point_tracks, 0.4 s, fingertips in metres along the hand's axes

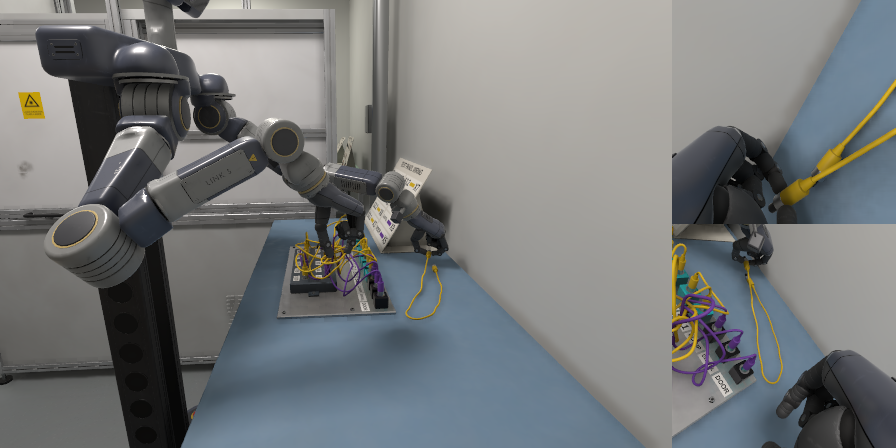R 6 47 702, 1 96 26, 88 -14 45, 12, tips 15 27 124, 15 66 125, 6 44 74, -10 40 66, -21 39 60. L 272 91 1075, 8 86 50, -97 -6 25, 3, tips 18 -34 107, 19 -58 108, 6 -44 65, -10 -42 57, -22 -41 52. Base. Camera 405, -1 -96 -26
0: (337.6, 185.4, 0.670)
1: (330.9, 249.4, 0.695)
2: (345.7, 246.6, 0.709)
3 thumb: (0.015, 0.027, 0.124)
4 index: (0.015, 0.066, 0.125)
5 middle: (0.006, 0.044, 0.074)
6 ring: (-0.010, 0.040, 0.066)
7 little: (-0.021, 0.039, 0.060)
10: (430.5, 218.5, 1.016)
11: (424.4, 254.0, 1.078)
12: (432.5, 254.6, 1.072)
13 thumb: (0.018, -0.034, 0.107)
14 index: (0.019, -0.058, 0.108)
15 middle: (0.006, -0.044, 0.065)
16 ring: (-0.010, -0.042, 0.057)
17 little: (-0.022, -0.041, 0.052)
base: (0.000, 0.000, 0.000)

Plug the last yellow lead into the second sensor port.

0: (340.3, 168.3, 0.707)
1: (336.2, 230.6, 0.724)
2: (349.3, 227.8, 0.742)
6 ring: (-0.010, 0.040, 0.067)
10: (429.4, 203.1, 1.007)
11: (424.3, 240.4, 1.067)
12: (431.4, 240.8, 1.062)
13 thumb: (0.019, -0.040, 0.104)
14 index: (0.020, -0.052, 0.104)
15 middle: (0.006, -0.045, 0.064)
16 ring: (-0.011, -0.043, 0.057)
17 little: (-0.021, -0.041, 0.051)
